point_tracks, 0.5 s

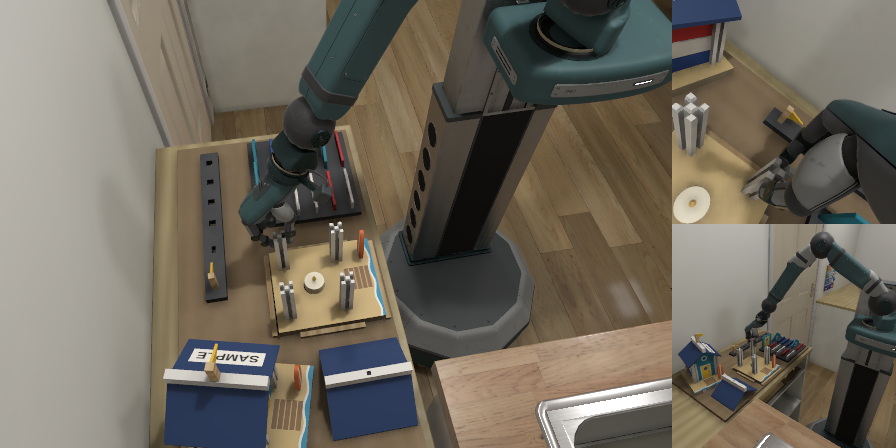R -101 27 893, 21 63 74, -96 27 5, 7, tips 16 29 124, 16 58 124, 7 45 63. Base. Camera 1741, 1 -56 -83
0: (253.4, 191.6, 0.804)
1: (284.0, 236.8, 0.892)
2: (268.9, 241.1, 0.893)
3: (0.016, 0.029, 0.124)
4: (0.016, 0.058, 0.124)
5: (0.007, 0.045, 0.063)
base: (0.000, 0.000, 0.000)

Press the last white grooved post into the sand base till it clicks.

0: (254.3, 191.0, 0.801)
1: (283.4, 236.5, 0.890)
2: (272.3, 239.7, 0.891)
3: (0.017, 0.050, 0.118)
4: (0.019, 0.044, 0.120)
5: (0.007, 0.044, 0.063)
